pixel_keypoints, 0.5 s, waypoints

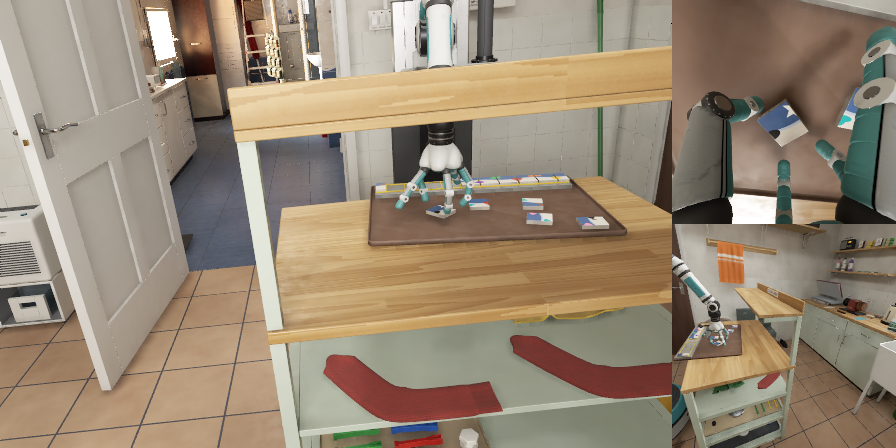R 264 -58 1278, 9 92 38, 65 24 -72, 85, tips 0 -51 147, 112 -37 129, 30 41 147, -30 41 147, -113 -36 129. Base. Camera 496, -9 -92 -38

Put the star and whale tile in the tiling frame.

R603407506591470499617481513t500513500i500500500m494490500r506491500l500500500 B500500500
